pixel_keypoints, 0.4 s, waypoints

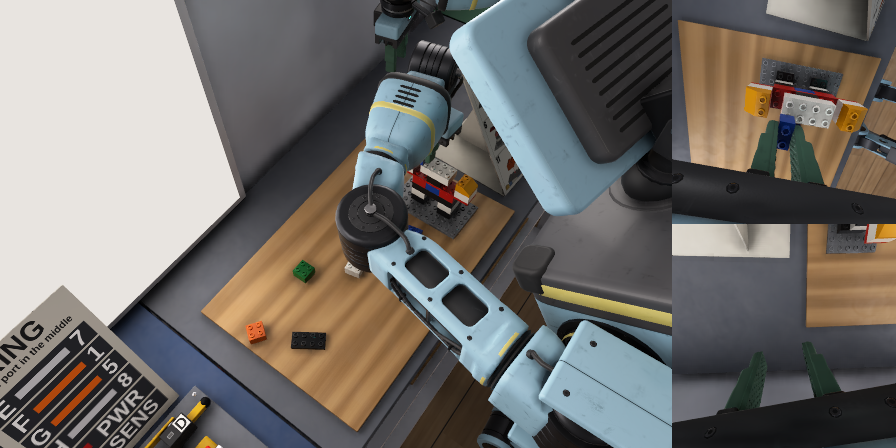R 124 -342 1186, 5 55 83, -45 76 -48, 41. L 169 -135 1088, 5 56 83, 75 52 -40, 15. Base. Camera 1741, -6 -55 -83

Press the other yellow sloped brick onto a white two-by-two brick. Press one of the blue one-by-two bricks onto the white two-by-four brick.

R562178500564239500553266500 L598322509598394511589387505 B499500500
